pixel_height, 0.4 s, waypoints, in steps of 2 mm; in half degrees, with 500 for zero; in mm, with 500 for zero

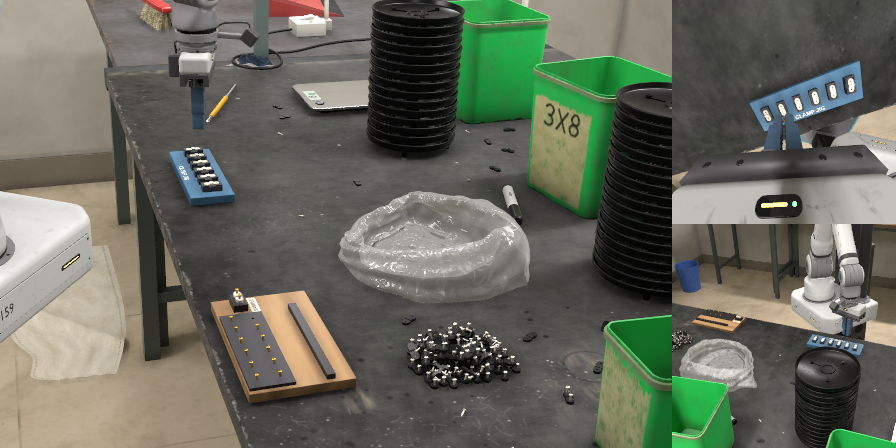R -210 536 1567, 0 100 -1, 3 -1 -100, 4. Camera 1385, 1 42 91, 100 -3 0

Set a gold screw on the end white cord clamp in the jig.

R196125414501431501501
